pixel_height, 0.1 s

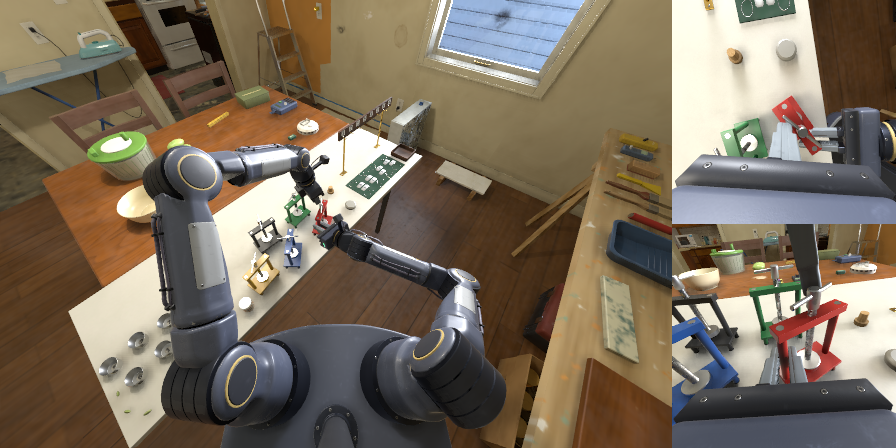R -69 701 503, -65 38 66, 71 0 70, 12. L -71 621 559, 21 97 14, 56 0 -83, 0. Camera 768, 0 81 59, 100 0 0

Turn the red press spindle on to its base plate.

R317225067500500500489 L322199147500500500500
